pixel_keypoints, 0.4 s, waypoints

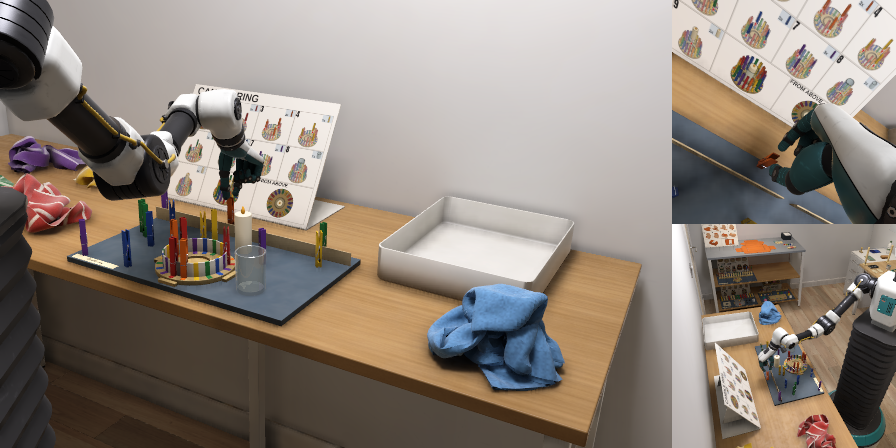R -225 -70 1518, -18 92 35, 44 -24 87, 9, tips 15 29 124, 15 64 126, 6 43 74, -10 40 67, -21 39 60. Base. Camera 586, 3 -93 -36

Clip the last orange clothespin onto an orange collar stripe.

R402379503393459506397456501t500508500i501489500m500500499r500500499l500500500 B500500500
